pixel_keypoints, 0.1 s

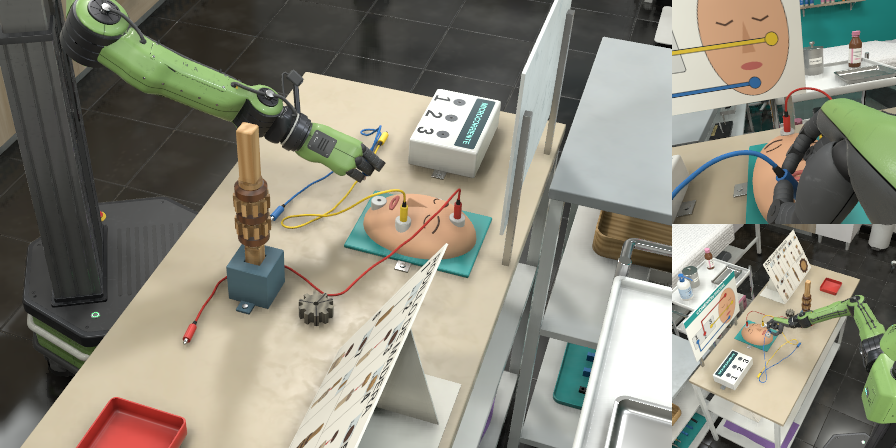R 60 -100 1766, 56 32 77, 69 34 -64, 1, tips 18 35 106, 19 58 108, 7 45 63, -10 43 56. Base. Camera 1155, 0 -77 -64

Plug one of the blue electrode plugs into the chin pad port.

R496395492538413489545419491t501508496i501492495m500500500r500500500 B500500500
